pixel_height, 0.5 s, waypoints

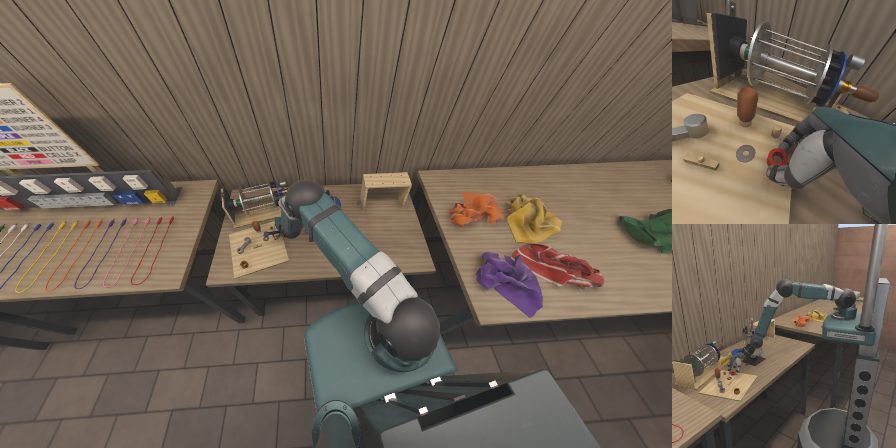R -288 902 582, -40 91 -7, -16 0 99, 14, tips 15 26 124, 15 67 125, 6 44 70. Camera 926, 0 82 58, 100 0 0

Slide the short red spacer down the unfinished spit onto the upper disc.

R274230047500500500486t500506499i500493499m500500496
